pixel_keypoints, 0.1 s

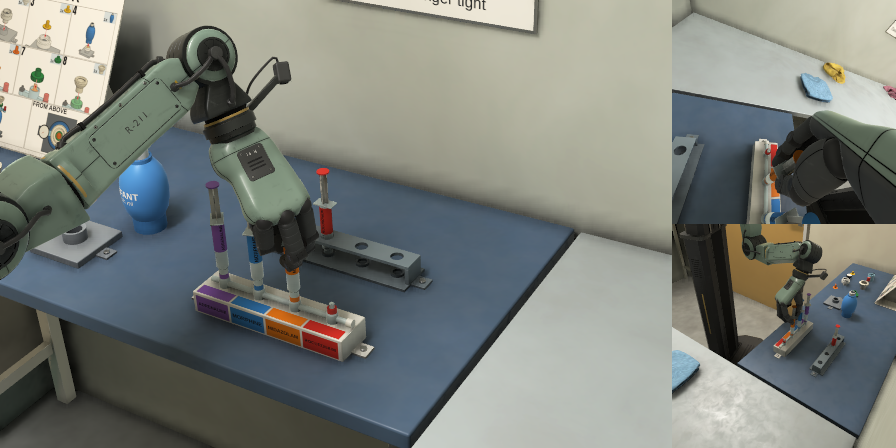R -61 28 1428, 9 71 70, 51 57 -65, 7, tips 14 44 147, 31 69 150, 8 70 150, -13 52 67. Base. Camera 903, -5 -85 -52

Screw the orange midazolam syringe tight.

R442427500449524499457537502t503504499i499498499m500498499r500500500 B500500500
